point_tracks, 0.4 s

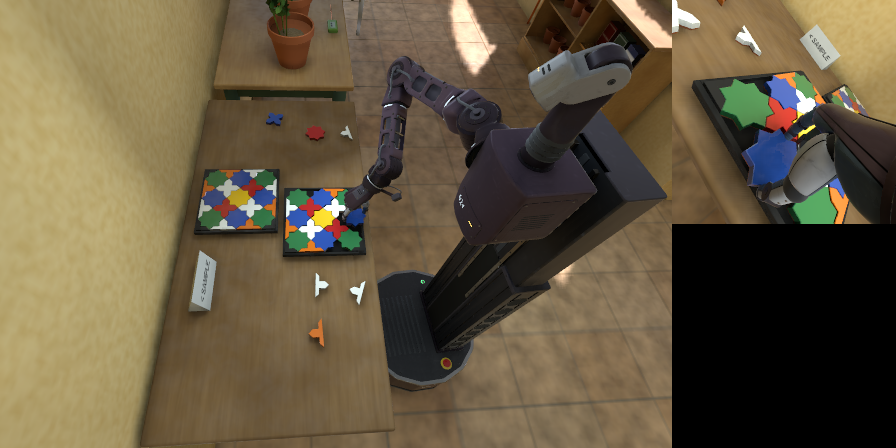R 59 -28 1130, -6 53 85, -90 34 -27, 38, tips 13 5 104, 13 73 105, 6 38 53, -8 36 47, -19 35 43. Base. Camera 979, 6 -53 -85
0: (357.6, 191.8, 1.029)
1: (361.4, 211.4, 1.138)
2: (345.3, 217.4, 1.122)
3: (0.013, 0.005, 0.104)
4: (0.013, 0.073, 0.105)
5: (0.006, 0.038, 0.053)
6: (-0.008, 0.036, 0.047)
7: (-0.019, 0.035, 0.043)
base: (0.000, 0.000, 0.000)

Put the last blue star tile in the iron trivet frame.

0: (352.8, 191.9, 1.029)
1: (355.0, 212.2, 1.136)
2: (342.9, 216.8, 1.124)
3: (0.013, 0.019, 0.104)
4: (0.014, 0.060, 0.104)
6: (-0.009, 0.036, 0.047)
